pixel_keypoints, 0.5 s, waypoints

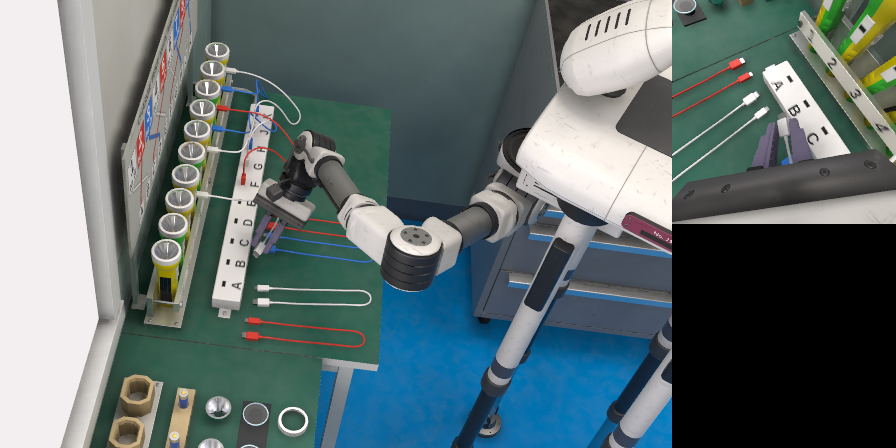R -148 40 1846, -48 82 31, -86 -51 4, 17. Base. Camera 2285, 12 -65 -75

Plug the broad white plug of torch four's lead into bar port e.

R451426501422473525413471517 B500500500
